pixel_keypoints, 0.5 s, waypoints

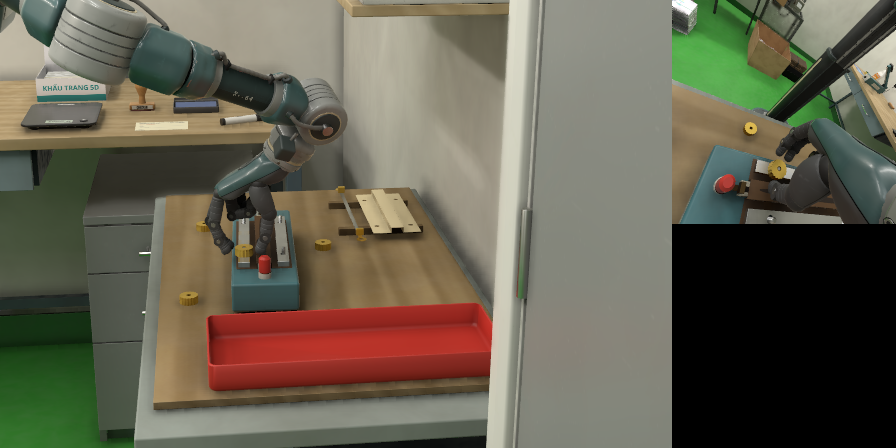R -132 29 1590, 0 94 33, -98 -7 20, 33, tips 14 21 124, 24 69 125, 6 70 125, -10 40 62, -22 40 56. Base. Camera 623, 0 -95 -32

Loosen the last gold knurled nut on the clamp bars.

R405408500411540486404520513t501500500i500500500m500500500r500500503l500499504 B500500500
